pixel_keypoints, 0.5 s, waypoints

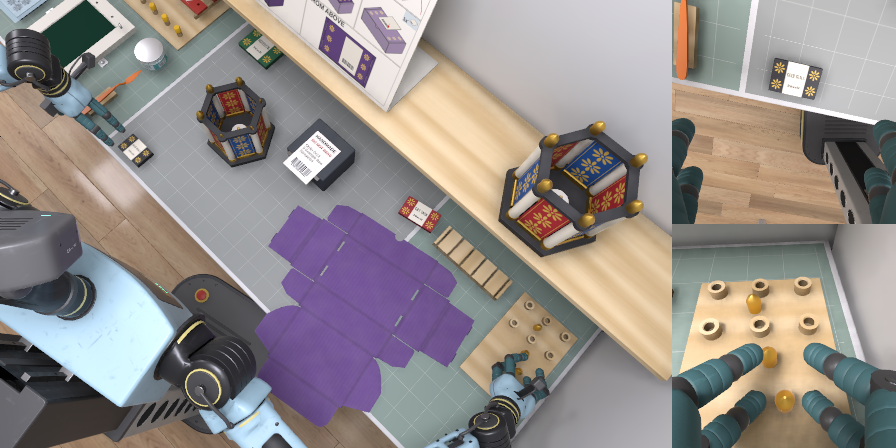R 397 307 1062, 56 -32 76, 68 70 -20, 25, tips 19 -21 131, 19 21 131, -19 21 131, -19 -21 131. L -520 -222 1067, 0 28 96, 84 51 -15, 112, tips 19 66 131, 19 -66 131, -19 -66 131, -19 66 131. Base. Camera 1154, 0 -28 -96

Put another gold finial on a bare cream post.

R668764512676701512695728511t500500500i500500500m500500500r500500500 L225297500279365500231320500 B500500500
